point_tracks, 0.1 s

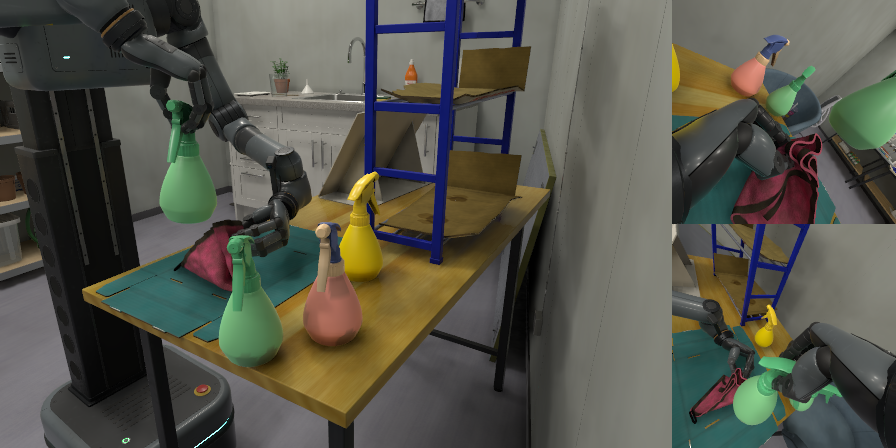R -234 -163 744, -1 85 52, 100 -2 4, 11, tips 17 29 123, 24 57 126, 6 55 124, -13 50 119. L -184 29 886, -78 42 -46, -61 -35 71, 3, tips 14 -28 123, 23 -46 124, 6 -48 125, -12 -45 120. Base. Camera 413, -1 -94 -34
0: (173.2, 39.4, 0.681)
1: (176.5, 119.9, 0.743)
2: (196.2, 119.7, 0.745)
3: (0.017, 0.029, 0.123)
4: (0.024, 0.057, 0.126)
5: (0.006, 0.055, 0.124)
6: (-0.013, 0.050, 0.119)
10: (289.9, 212.2, 0.941)
11: (234.4, 236.2, 0.894)
12: (239.9, 240.7, 0.878)
13: (0.014, -0.028, 0.123)
14: (0.023, -0.046, 0.124)
15: (0.006, -0.048, 0.125)
16: (-0.012, -0.045, 0.120)
base: (0.000, 0.000, 0.000)

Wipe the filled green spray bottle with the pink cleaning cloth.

0: (162.1, 41.6, 0.672)
1: (175.9, 121.8, 0.739)
2: (188.0, 121.7, 0.736)
3: (0.022, 0.065, 0.108)
4: (0.022, 0.033, 0.114)
5: (0.006, 0.045, 0.119)
6: (-0.013, 0.047, 0.118)
10: (290.5, 213.1, 0.944)
11: (235.7, 237.0, 0.893)
12: (240.9, 241.0, 0.879)
13: (0.018, -0.045, 0.118)
14: (0.022, -0.038, 0.119)
15: (0.006, -0.042, 0.122)
